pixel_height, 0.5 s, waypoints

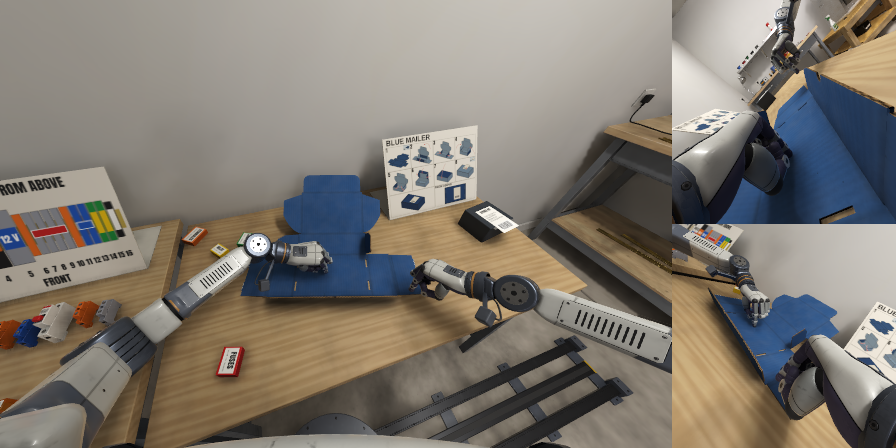R 209 549 305, -42 90 9, -59 -35 73, 0, tips 21 44 80, 17 48 125, 6 43 74, -10 40 66, -23 38 60. L -35 602 398, 44 88 15, -89 45 -1, 0, tips 21 -44 80, 17 -47 124, 6 -43 75, -10 -40 66, -22 -39 59. Base. Head 0 45. Camera 616, 0 71 71, 100 0 0

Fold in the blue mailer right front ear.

R400301041495490506500t500500500i500501500m500500500r500500500l500500500 L324271005499500501500t500501500i499496502m500500500r500500501l500500500 B500500500 E496499
